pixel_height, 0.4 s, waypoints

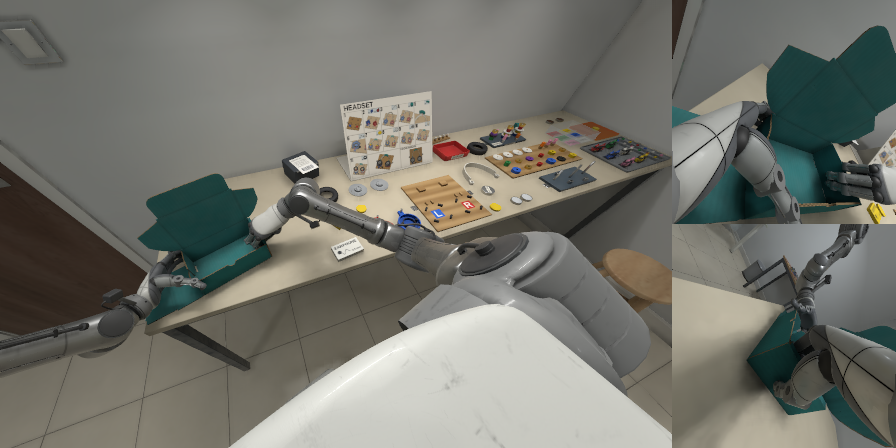R -241 591 432, -43 88 19, -71 -20 -68, 11, tips 17 39 132, 25 66 134, 7 66 133, -11 46 63. L -395 564 331, 77 27 58, 63 -19 -75, 104, tips 6 35 118, 24 -132 120, 6 -132 121, -11 -136 115. Base. Camera 628, 0 76 65, 100 0 0

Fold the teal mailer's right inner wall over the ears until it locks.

R261239038492494510489t499517495i499492498m500492498r500500500 L198263058502500500500t501496502i500500501m500499499r500499500 B500500500
